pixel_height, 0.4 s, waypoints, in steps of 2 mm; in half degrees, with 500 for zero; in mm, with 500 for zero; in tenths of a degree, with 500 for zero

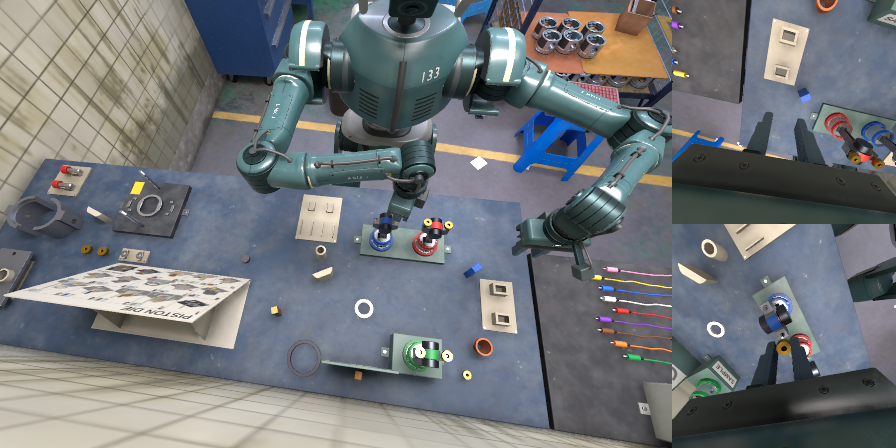R 130 669 332, 0 100 0, 39 0 92, 19. L 407 664 226, 1 100 1, -99 1 13, 32. Base. Camera 1697, -3 91 41, 100 4 0

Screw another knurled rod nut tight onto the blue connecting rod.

R397214510500500500496 L525250517 B500500500
